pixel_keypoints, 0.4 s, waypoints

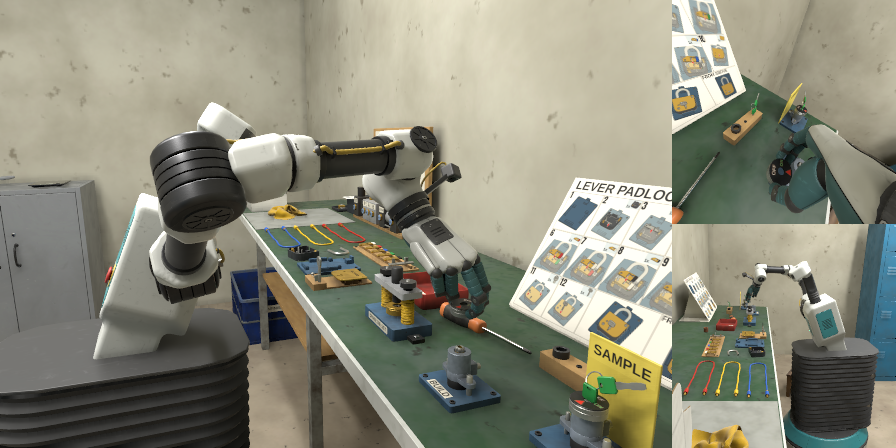R 192 118 708, 25 91 32, 44 19 -88, 32, tips 15 22 124, 24 69 126, 6 69 125, -10 42 56, -22 42 51. Base. Camera 365, -2 -98 -19

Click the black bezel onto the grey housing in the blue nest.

R597514458615620439627634450t501511498i499493498m500496499r500500501l500500500 B500500500
